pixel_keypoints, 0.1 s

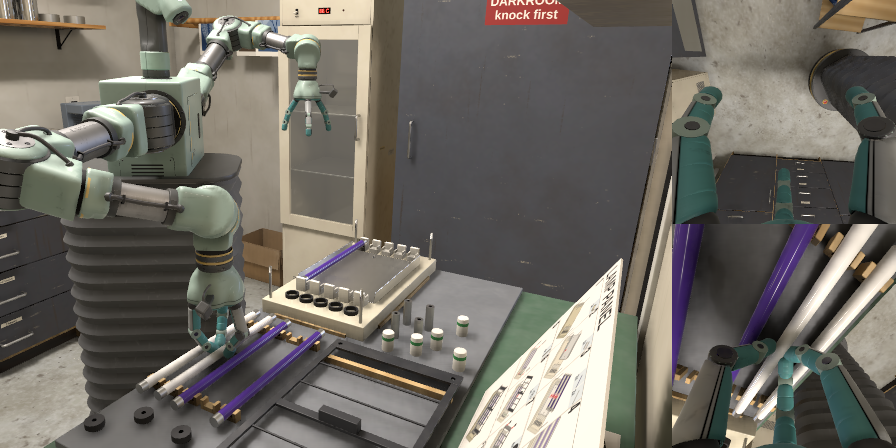R -199 209 888, -2 95 30, -87 -17 46, 8, tips 0 -19 146, 2 7 145, -7 7 142. L -92 -305 1663, -2 95 30, 10 30 -95, 142, tips 0 82 147, 71 -41 147, -71 -41 147. Base. Camera 1359, 2 -95 -30

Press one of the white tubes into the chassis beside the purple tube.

R380579498394682493373671503t500530481i470477467m526483476 L471299500 B500500500
